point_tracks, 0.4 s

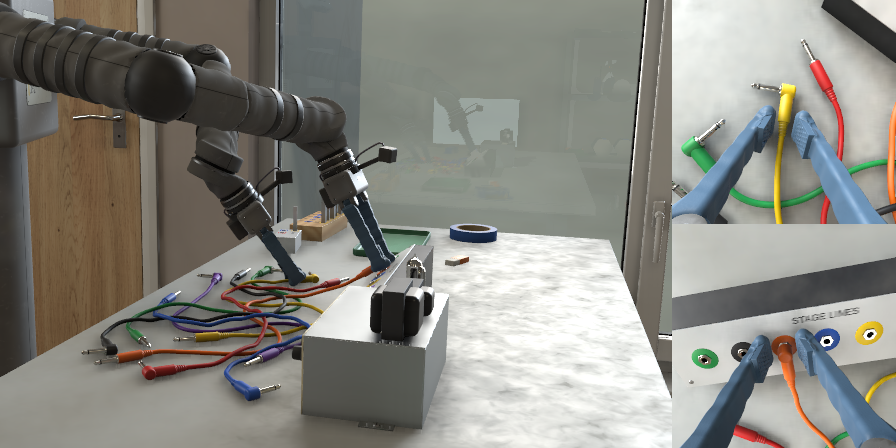R 77 59 1388, 42 90 5, -25 17 -95, 25. L -79 92 1510, 53 79 31, 28 18 -94, 19. Camera 388, 2 -98 -18
0: (350.3, 194.0, 1.383)
1: (382.8, 255.3, 1.410)
2: (377.6, 260.8, 1.367)
10: (255.8, 221.7, 1.473)
11: (294.9, 275.5, 1.492)
12: (290.1, 270.4, 1.529)

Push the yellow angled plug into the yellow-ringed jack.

0: (350.4, 194.1, 1.383)
1: (382.9, 255.5, 1.410)
2: (377.7, 261.0, 1.366)
10: (256.6, 222.3, 1.473)
11: (294.4, 274.9, 1.501)
12: (291.9, 272.2, 1.520)
